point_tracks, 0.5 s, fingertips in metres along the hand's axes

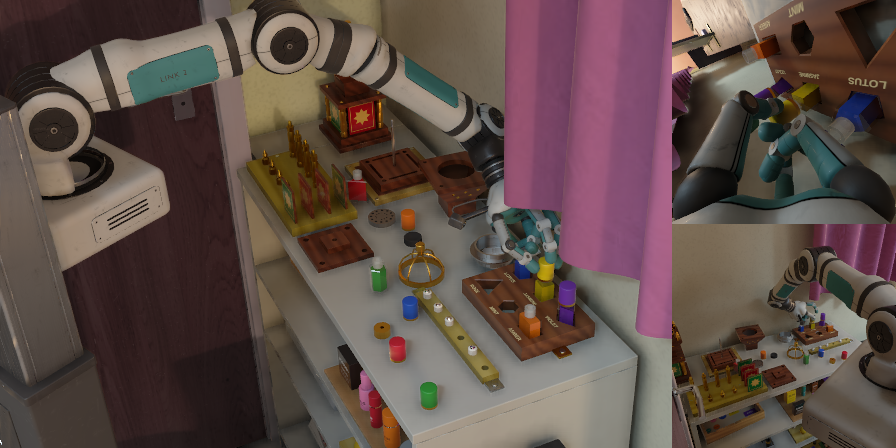R 330 64 1718, 35 89 -30, 83 -14 54, 20, tips 0 -14 145, -21 7 87, -9 -14 111, -12 19 150, -39 -13 146. Base. Camera 1115, -8 -83 -55
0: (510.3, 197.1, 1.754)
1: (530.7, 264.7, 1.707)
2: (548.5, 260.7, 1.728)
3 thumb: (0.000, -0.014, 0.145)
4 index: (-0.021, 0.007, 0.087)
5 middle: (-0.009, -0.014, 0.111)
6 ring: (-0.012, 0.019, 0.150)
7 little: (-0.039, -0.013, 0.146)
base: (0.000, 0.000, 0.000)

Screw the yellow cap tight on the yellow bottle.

0: (510.4, 197.3, 1.753)
1: (526.5, 265.9, 1.702)
2: (552.7, 260.1, 1.733)
3 thumb: (0.000, -0.030, 0.144)
4 index: (-0.020, 0.007, 0.093)
5 middle: (-0.012, -0.016, 0.105)
6 ring: (-0.020, 0.024, 0.147)
